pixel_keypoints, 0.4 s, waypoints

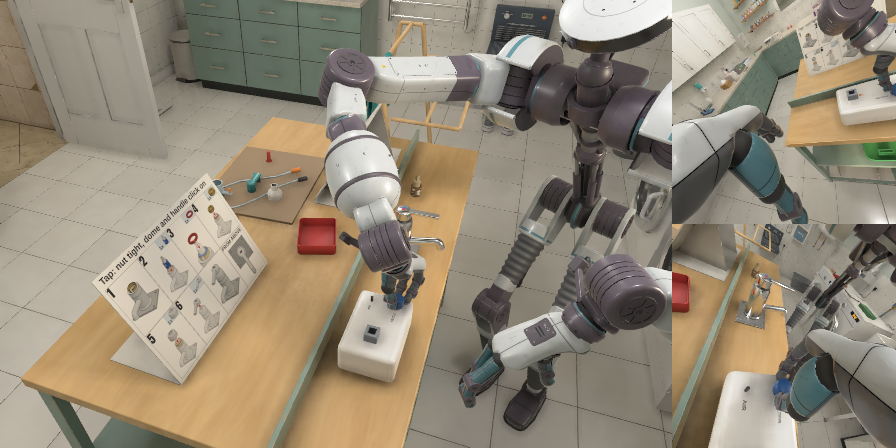R 142 169 1189, -7 81 58, 69 -38 62, 19, tips 21 38 152, 34 77 154, 8 77 154. L 289 269 872, 0 79 62, 98 -11 14, 119, tips 22 14 152, 30 -130 154, 6 -130 154. Base. Camera 985, 0 -78 -62

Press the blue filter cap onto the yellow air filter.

R563558496556617508563609499t503530489i498485495m500486494 L686669500 B500500500
